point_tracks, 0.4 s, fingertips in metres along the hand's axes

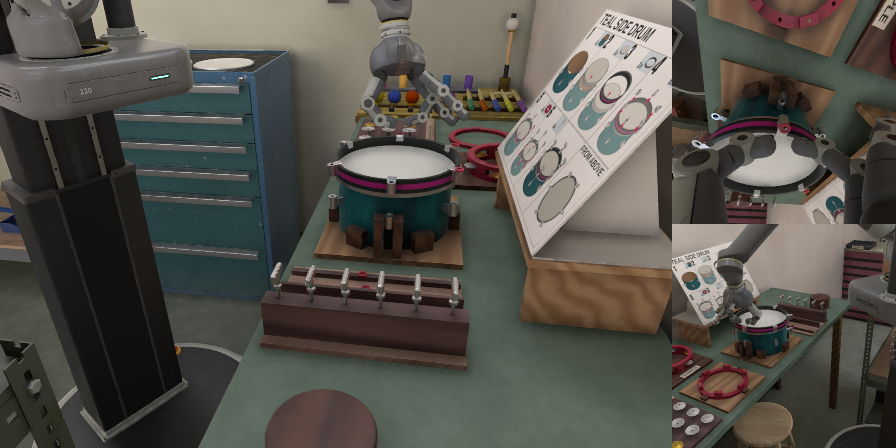R 135 -203 1024, 8 98 17, 100 -9 3, 17, tips 0 -21 158, 30 115 165, 0 19 160, -30 124 157. Base. Camera 468, -2 -88 -47
0: (396.7, 65.4, 1.004)
1: (391.3, 126.0, 1.024)
2: (408.8, 124.5, 1.025)
3 thumb: (0.000, -0.021, 0.158)
4 index: (0.030, 0.115, 0.165)
5 middle: (0.000, 0.019, 0.160)
6 ring: (-0.030, 0.124, 0.157)
base: (0.000, 0.000, 0.000)

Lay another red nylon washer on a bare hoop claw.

0: (386.8, 66.0, 0.937)
1: (385.4, 130.9, 0.955)
2: (404.2, 128.1, 0.955)
4 index: (0.030, 0.123, 0.159)
